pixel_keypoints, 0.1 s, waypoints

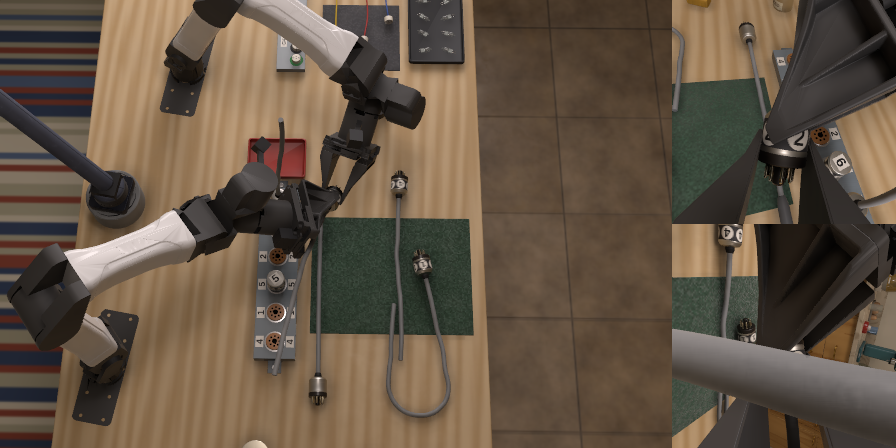R -12 -38 1519, 87 8 48, 44 -57 -70, 30. L -5 -49 1527, -29 92 25, -94 -33 12, 30. Camera 2390, 0 -35 -94

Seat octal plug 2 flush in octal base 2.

R426454500487476498497454502 L517353499485450499507461500
